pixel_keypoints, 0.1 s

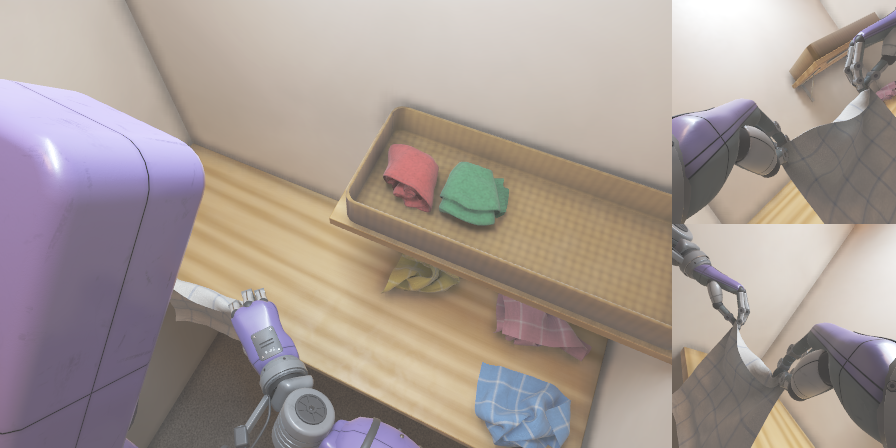R -141 144 802, -24 -12 96, -37 -91 -20, 0, tips 16 53 119, 24 59 126, 4 51 123, -12 52 122. L -329 66 856, 58 7 81, -62 68 39, 0, tips 16 -55 118, 23 -59 126, 4 -54 125, -13 -50 122. Base. Camera 1748, -5 -49 -87

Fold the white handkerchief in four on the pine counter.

R423643518422623516417607518t505526481i495473487m501494497 L251534513314546515319535517t505476484i496529485m501512494r500500500 B500500500
